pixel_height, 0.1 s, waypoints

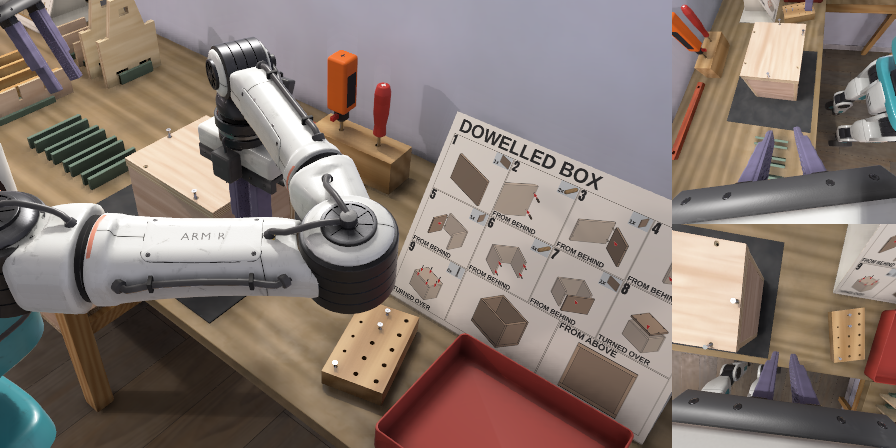R -106 653 741, 0 100 1, 77 1 -64, 20. L -441 581 1043, 40 90 -17, -41 1 -91, 37. Base. Camera 812, 1 65 76, 100 -1 0

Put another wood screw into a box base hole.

R283277123499498500500 L062078231500501499500 B500500500
